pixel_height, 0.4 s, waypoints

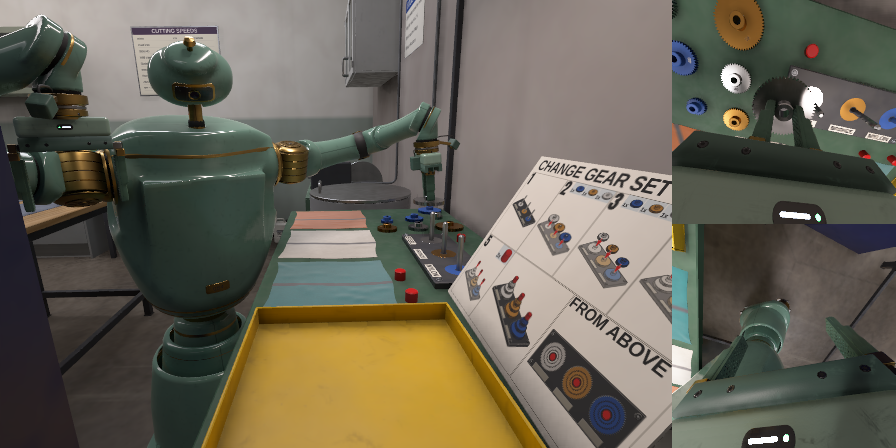R -401 102 556, 0 100 0, -81 0 -58, 110. L 262 193 1018, 10 99 1, 4 1 -100, 25. Base. Camera 322, 0 26 97, 100 1 0

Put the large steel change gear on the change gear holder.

R078197220 L433201123500500500489 B500500500
